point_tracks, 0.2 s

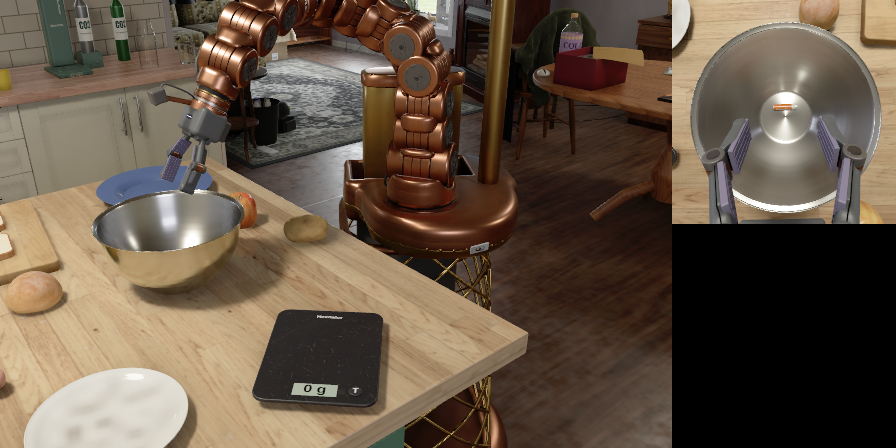R -274 -75 1108, -40 91 7, -61 -32 72, 66. Camera 586, -2 -90 -43
0: (203.7, 115.5, 1.100)
1: (187.6, 186.7, 1.077)
2: (166.1, 173.0, 1.139)

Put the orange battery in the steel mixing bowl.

0: (203.8, 114.2, 1.100)
1: (187.9, 185.5, 1.077)
2: (166.4, 171.8, 1.139)
